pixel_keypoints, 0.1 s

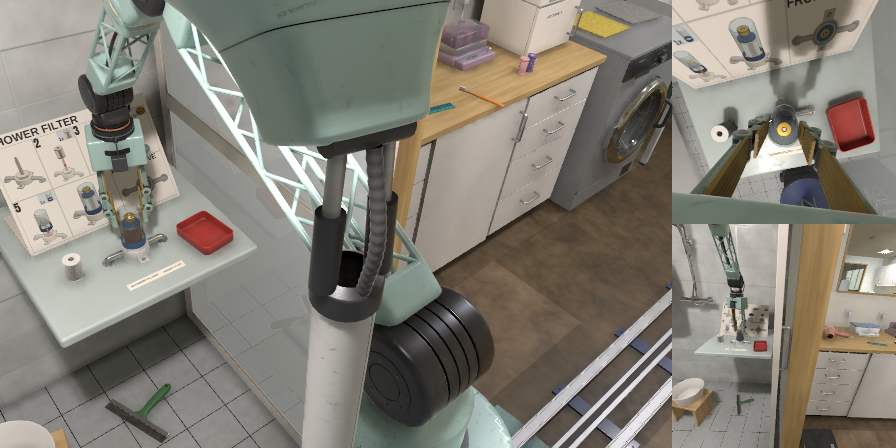R -506 -24 1515, -8 76 65, 93 -18 31, 57. Base. Camera 1116, 7 -76 -64

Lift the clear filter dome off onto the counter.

R285421497279484498308477496 B500500500
